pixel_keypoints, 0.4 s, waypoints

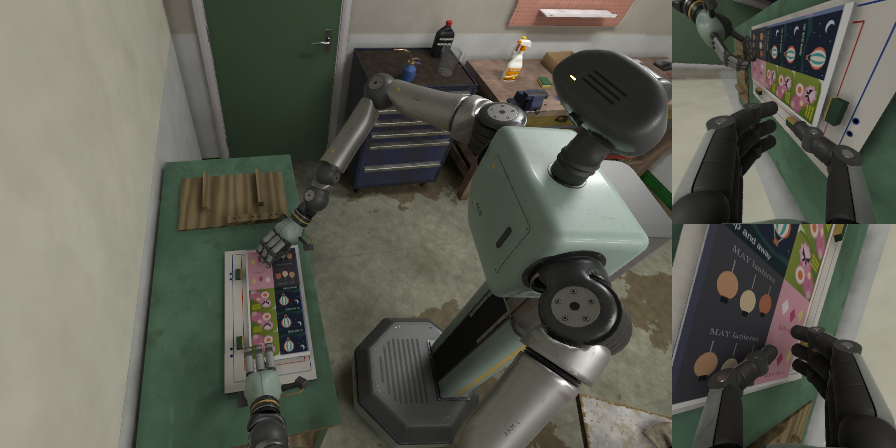R -202 105 1115, -62 77 17, -42 -14 -90, 15, tips 0 -17 145, 23 17 147, 0 16 146, -23 16 147. L -184 323 894, -25 -36 90, 4 92 38, 18, tips 0 20 145, 23 -16 146, 0 -16 146, -23 -16 146. Base. Camera 1848, 10 -61 -78

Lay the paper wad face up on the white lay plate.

R456506501437552505428550498t500494502i500500500m500500500r500500500 L465708539450671526447656529t500499500i500500500m500499500r500500500 B500500500
